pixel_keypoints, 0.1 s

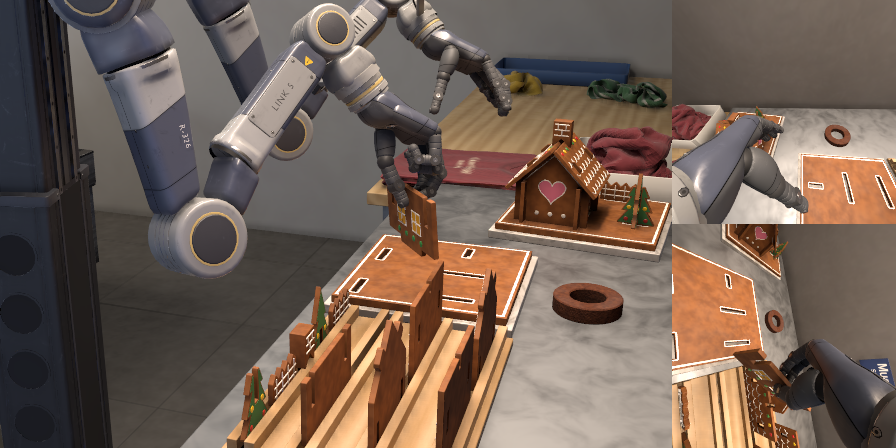R 97 -35 1179, 7 100 -3, 93 -6 37, 2, tips 16 38 124, 21 56 123, 4 55 122, -10 40 66, -22 39 60. L 219 -192 1471, 5 98 -19, -100 3 -8, 96, tips 15 12 123, 21 -106 124, 4 -106 125, -13 -107 122, -28 -104 102. Base. Camera 559, 0 -94 -33

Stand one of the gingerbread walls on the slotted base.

R570312507576446508586445509t501512496i500494498m500495498r500500500l500500500 L627221500 B500500500
